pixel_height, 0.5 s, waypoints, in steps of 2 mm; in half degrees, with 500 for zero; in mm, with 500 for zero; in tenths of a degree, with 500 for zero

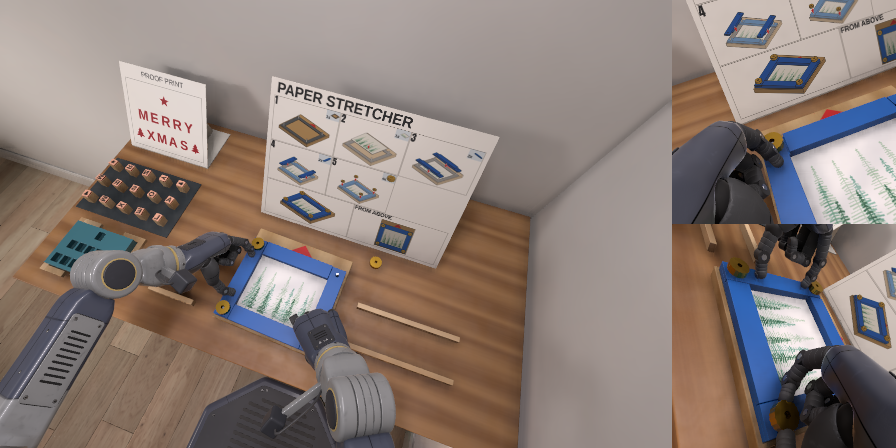R -22 638 84, -1 100 0, -44 0 90, 8, tips 11 31 108, 23 64 108, 6 44 69, -10 42 62, -21 41 56. L -169 623 219, 40 91 -15, -36 0 -93, 47, tips 17 -4 123, 15 -89 124, 7 -43 74, -10 -40 66, -21 -39 59. Base. Camera 1470, 3 88 47, 100 -4 0

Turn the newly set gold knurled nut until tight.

R310342416500500500506t506495499i495504500m500500499r500500500l500500500 L240273419500501500505t494504499i499500501m500500500r500500500l500501500 B500500500
